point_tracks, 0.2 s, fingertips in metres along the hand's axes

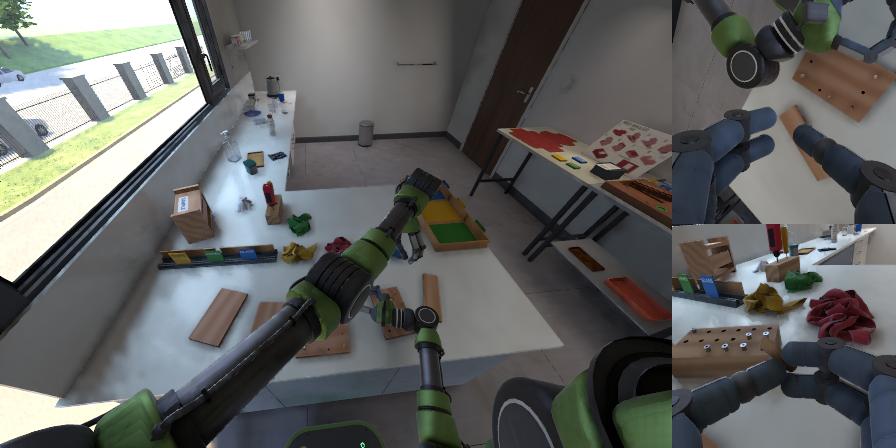R 90 248 827, -61 -40 69, 79 -40 46, 0, tips 0 -7 129, 12 8 131, -12 5 129. L 229 102 702, 19 94 28, -51 -15 85, 13, tips 0 16 145, 12 -14 147, -12 -14 147. Base. Head -6 43. Camera 1688, 0 -73 -69
0: (384.1, 312.1, 0.745)
1: (357.4, 291.7, 0.823)
2: (361.4, 288.8, 0.832)
3 thumb: (0.000, -0.007, 0.129)
4 index: (0.012, 0.008, 0.131)
5 middle: (-0.012, 0.005, 0.129)
10: (404.0, 219.4, 0.668)
11: (404.0, 254.2, 0.716)
12: (412.2, 257.0, 0.688)
13 thumb: (0.000, 0.016, 0.145)
14 index: (0.012, -0.014, 0.147)
15 middle: (-0.012, -0.014, 0.147)
base: (0.000, 0.000, 0.000)
head: (-0.103, 0.756)

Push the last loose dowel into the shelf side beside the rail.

0: (392.0, 319.0, 0.741)
1: (366.7, 295.2, 0.822)
2: (371.0, 292.7, 0.830)
3 thumb: (0.000, -0.005, 0.128)
4 index: (0.012, 0.003, 0.128)
5 middle: (-0.012, 0.004, 0.129)
10: (401.3, 229.5, 0.681)
11: (402.4, 261.1, 0.737)
12: (410.7, 264.3, 0.710)
13 thumb: (0.000, 0.015, 0.146)
14 index: (0.012, -0.015, 0.147)
